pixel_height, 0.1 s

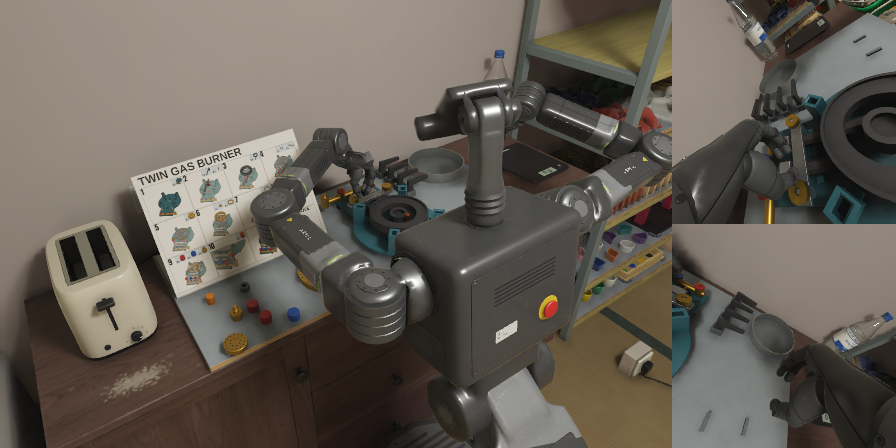R 379 678 1229, 0 100 0, -30 -1 95, 33, tips 15 23 124, 24 71 126, 7 71 125, -10 40 66, -21 40 59. L 33 764 1212, 0 100 0, -62 0 -79, 23, tips 21 -31 123, 23 -69 125, 6 -70 125, -10 -43 56, -22 -42 51. Base. Camera 847, -3 59 81, 100 5 0

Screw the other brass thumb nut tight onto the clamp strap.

R486155168500500500499t499500500m500500500r500500500l499500499 L362191083500500500506t498506501i500500500m500500500r500501500l501501501 B500500500
